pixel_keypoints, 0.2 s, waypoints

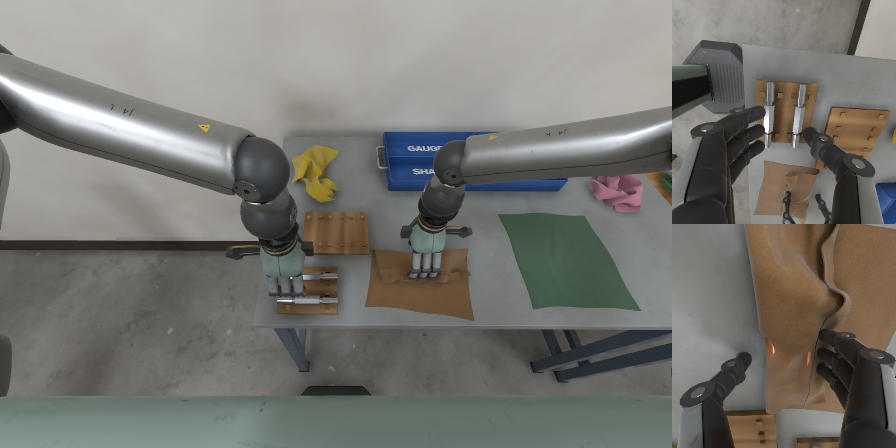R 204 84 729, 1 59 81, 5 81 -59, 76, tips 0 -47 145, 23 47 147, 0 46 147, -23 46 147. L -93 104 599, 0 52 86, -1 -86 52, 43, tips 0 31 145, 23 -30 147, 0 -30 147, -23 -30 147. Base. Head 0 54. Camera 668, 0 -58 -81

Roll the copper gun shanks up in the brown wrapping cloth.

R591509502576532492582570507t500516499i500491500m500491500r500491500 L446536499456550502454596498t500500500i500500500m500500500r500500500 B500499500 E499500
